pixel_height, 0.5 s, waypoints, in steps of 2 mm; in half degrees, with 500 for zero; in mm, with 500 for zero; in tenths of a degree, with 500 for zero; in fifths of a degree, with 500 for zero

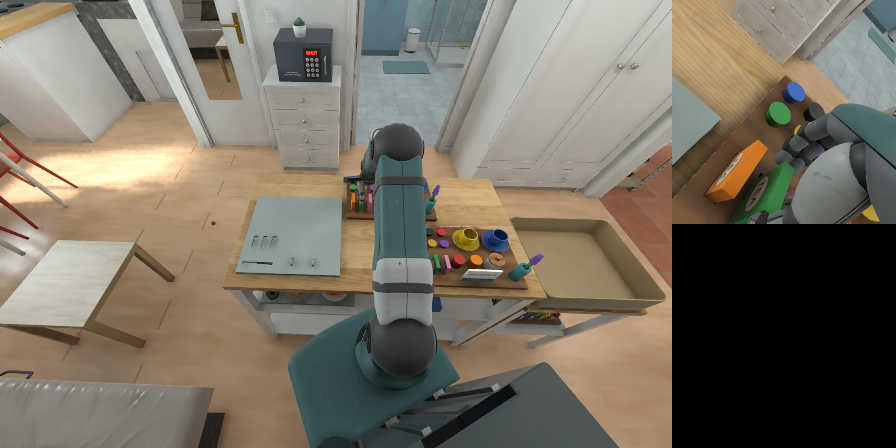R 106 772 731, -1 98 -20, 3 20 98, 50, tips 15 15 124, 21 80 126, 4 79 126. Base. Head -24 53. Camera 1644, 0 80 61, 100 0 0

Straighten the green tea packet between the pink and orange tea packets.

R360196436500499499485t500503500i500497500m500499500 B501500500 E499500
